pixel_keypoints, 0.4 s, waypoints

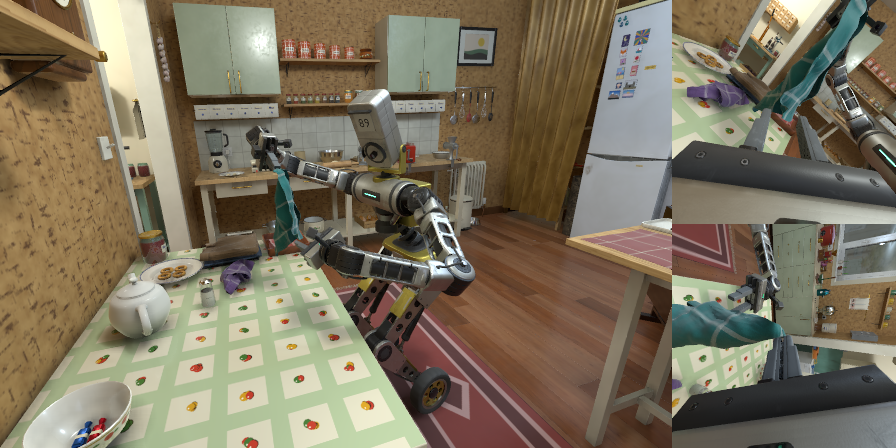R -180 -169 958, 43 62 -66, 27 -78 -56, 2. L -91 44 929, -59 -21 78, 69 -62 36, 37. Base. Camera 1268, -4 -95 -31

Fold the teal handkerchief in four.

R428387500439417497440411502 L496532530473507513463530515 B500500500
